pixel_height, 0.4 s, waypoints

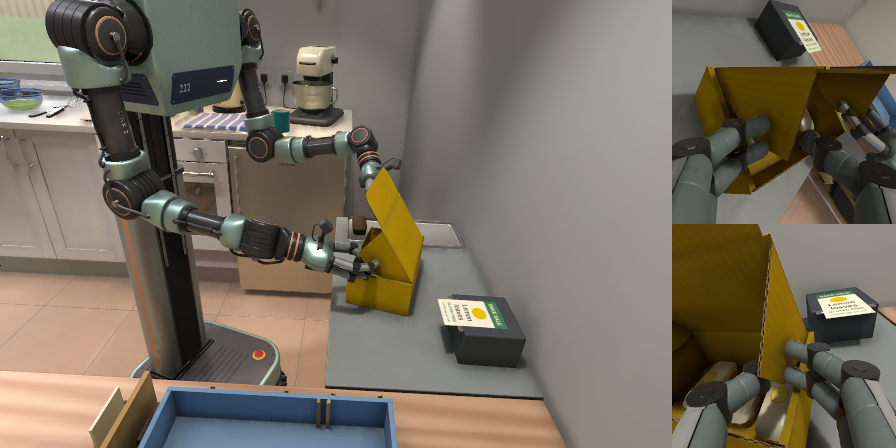R 92 454 696, 97 23 2, -1 11 -99, 0, tips 0 -9 146, 12 8 147, -12 6 145. L 139 426 889, 21 54 -82, -61 -58 -54, 24, tips 0 21 146, 12 -20 147, -12 -20 147. Base. Camera 562, 2 46 89, 100 -4 0

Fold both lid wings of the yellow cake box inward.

R368268099489495484500t500508496i500495498m500500501 L383212133505510497500t500500500i500500500m500500500 B500500501
